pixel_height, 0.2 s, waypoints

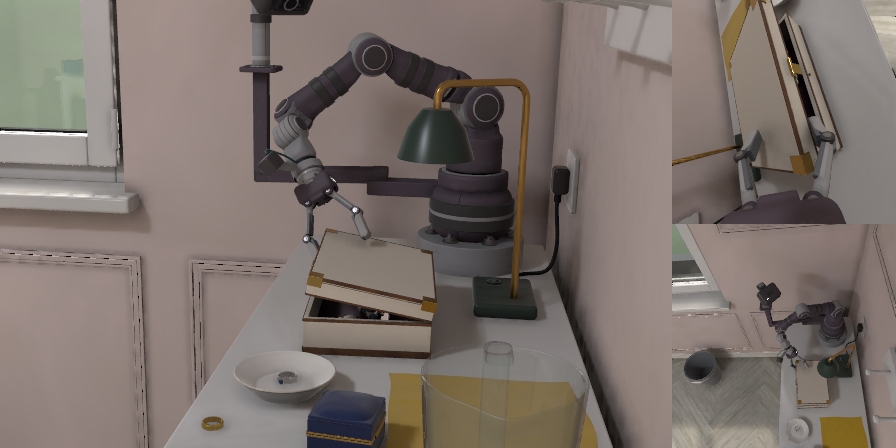R 11 318 1160, 39 71 -59, -83 55 10, 60. Camera 405, 0 24 97, 100 -1 0

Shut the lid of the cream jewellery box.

R334249078500500501499
